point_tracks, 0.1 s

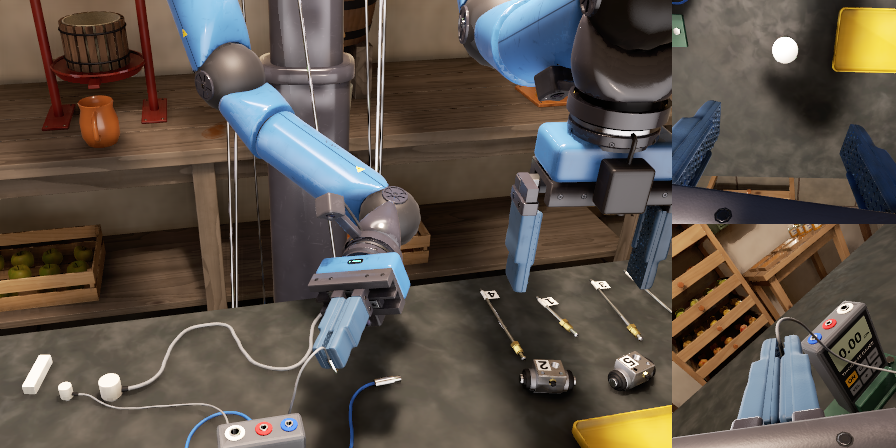R -4 125 680, -32 60 -74, -88 10 46, 5. L 202 38 568, -1 86 51, 100 -2 5, 94. Camera 633, 1 -86 -51
0: (365.1, 270.7, 0.769)
1: (341.8, 349.0, 0.675)
2: (320.0, 349.4, 0.686)
10: (609.7, 134.6, 0.507)
11: (646.2, 267.2, 0.571)
12: (511.0, 270.2, 0.565)

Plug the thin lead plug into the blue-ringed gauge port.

0: (363.6, 284.5, 0.758)
1: (342.3, 362.1, 0.660)
2: (322.5, 360.9, 0.667)
10: (609.9, 135.0, 0.507)
11: (646.3, 267.6, 0.571)
12: (511.1, 270.6, 0.565)
